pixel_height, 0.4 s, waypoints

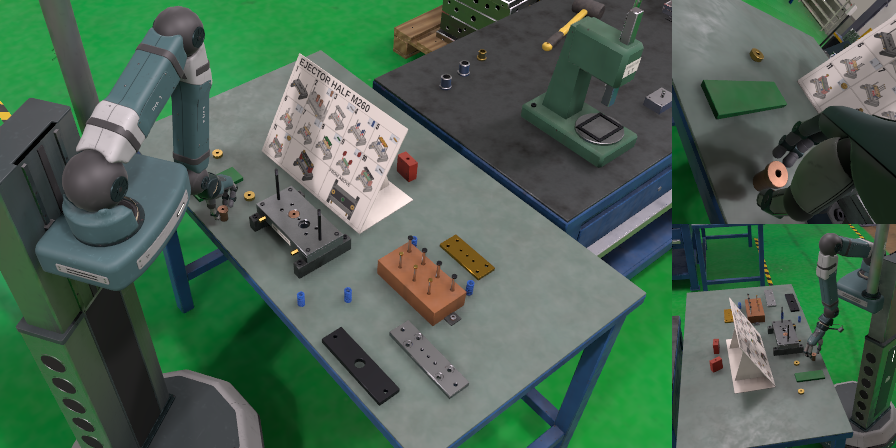R -301 1371 1364, 0 100 0, 42 0 91, 37, tips 15 21 124, 24 73 126, 7 73 125. Base. Camera 1411, 0 72 69, 100 1 0

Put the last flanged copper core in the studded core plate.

R222208040500500500487t500506500i500491500m500493500 B500500500
